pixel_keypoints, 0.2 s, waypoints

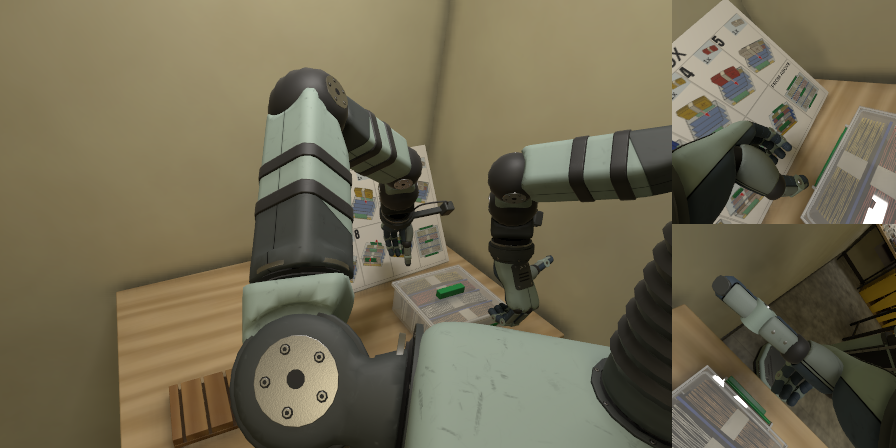R 283 151 698, -17 64 75, 36 75 -56, 18, tips 103 2 27, 16 32 94, 4 34 92, -9 35 93. L 145 66 863, 19 91 36, 9 35 -93, 35, tips 13 -15 105, 18 -63 105, 3 -63 105, -11 -63 102. Base. Camera 584, 3 -87 -49

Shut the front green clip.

R691620547651656538661681544t500499499i500500500m500500500r500500500 L559466500570554497563536504t500500500i500500500m500500500r500500500 B500500499
